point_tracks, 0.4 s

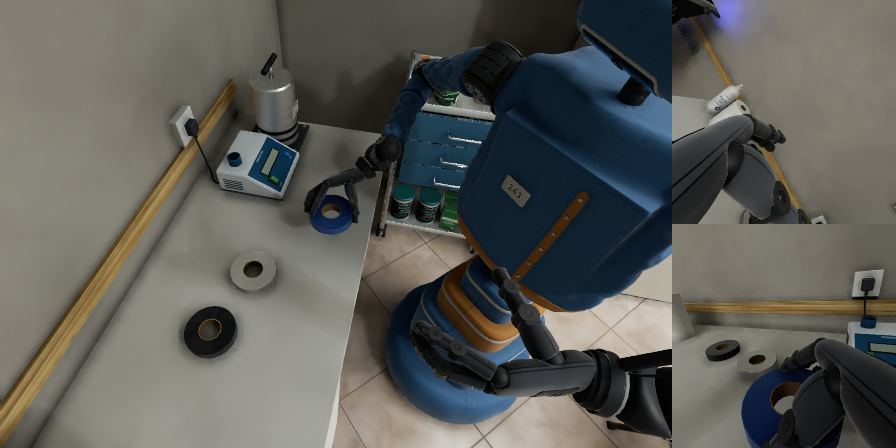R -10 -26 987, -21 96 18, -98 -21 1, 96, tips 17 -15 120, 28 99 126, 6 114 122, -18 111 119. L 146 93 427, -55 -68 49, 83 -51 23, 96, tips 17 13 122, 29 -106 124, 6 -107 125, -18 -107 121. Camera 881, 1 -61 -79
0: (340.8, 168.0, 0.966)
1: (352.7, 217.8, 0.987)
2: (309.7, 208.4, 0.988)
3: (0.017, -0.015, 0.120)
4: (0.028, 0.099, 0.126)
5: (0.006, 0.114, 0.122)
6: (-0.018, 0.111, 0.119)
10: (550.2, 400.7, 0.369)
11: (500.3, 277.2, 0.441)
12: (423.4, 333.9, 0.414)
13: (0.017, 0.013, 0.122)
14: (0.029, -0.106, 0.124)
15: (0.006, -0.107, 0.125)
16: (-0.018, -0.107, 0.121)

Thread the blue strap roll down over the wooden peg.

0: (341.6, 175.0, 1.001)
1: (351.9, 222.6, 1.023)
2: (312.7, 214.1, 1.024)
3: (0.014, -0.004, 0.122)
4: (0.030, 0.098, 0.126)
5: (0.006, 0.100, 0.125)
6: (-0.018, 0.102, 0.122)
10: (549.8, 400.8, 0.369)
11: (500.0, 277.3, 0.441)
12: (423.1, 334.0, 0.414)
